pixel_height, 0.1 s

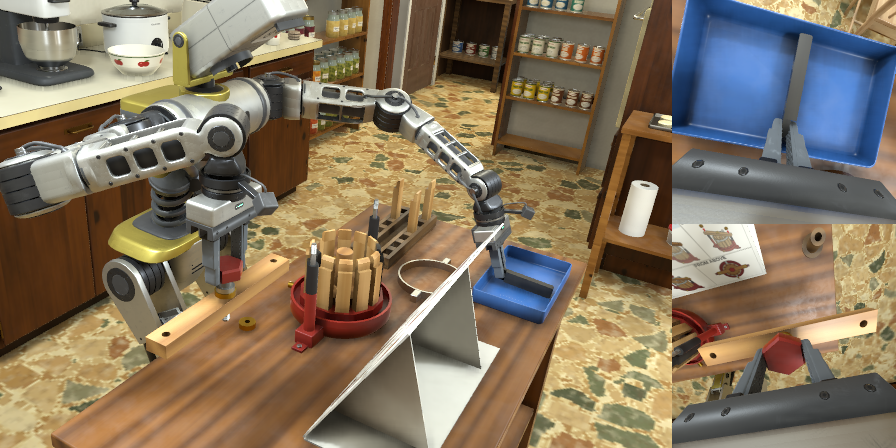R -128 485 832, 0 100 0, -50 0 -87, 48. L 433 736 1321, 31 93 -18, -52 0 -86, 8. Base. Camera 764, 3 44 90, 100 -7 0

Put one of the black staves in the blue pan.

R225266280500500500490 L499271025501500501492 B500500500
